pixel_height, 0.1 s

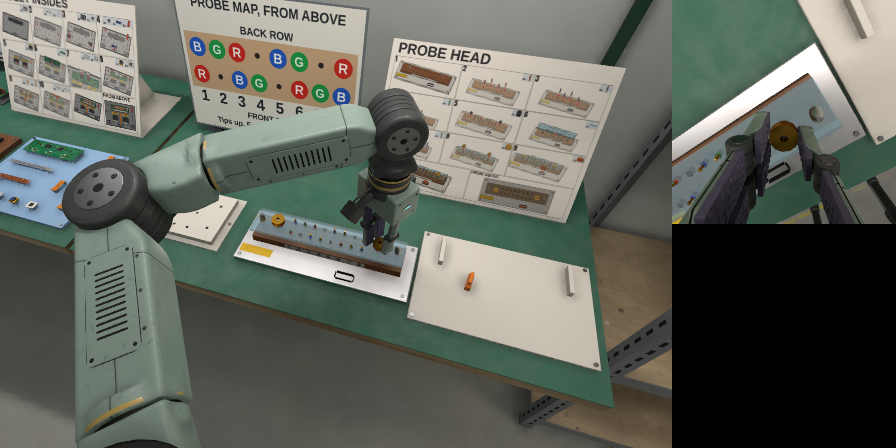R 75 546 410, 0 100 0, 63 0 -78, 24. Base. Camera 621, -1 77 63, 100 1 0

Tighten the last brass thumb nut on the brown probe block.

R380237078500509500515 B500500500
